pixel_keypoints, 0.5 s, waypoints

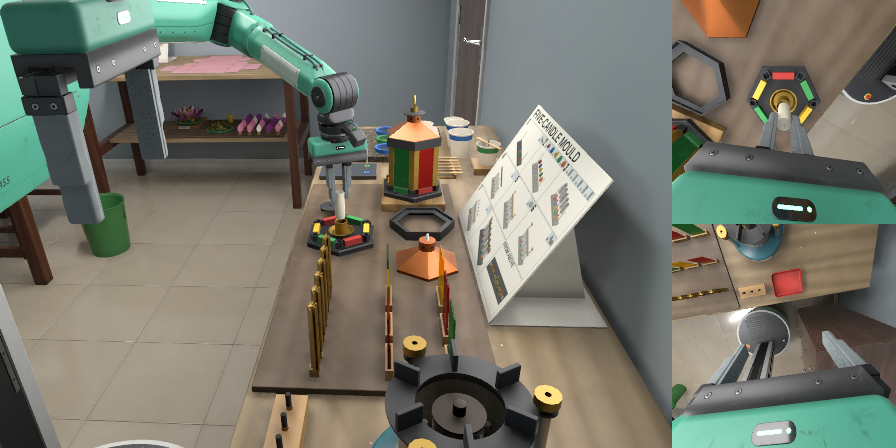R -159 -40 402, 3 89 45, -7 45 -89, 110. L 7 -64 1125, 5 89 45, -96 16 -22, 19. Base. Camera 575, -3 -89 -45

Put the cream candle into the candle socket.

R248160500 L500372505495456506510453504 B500500500
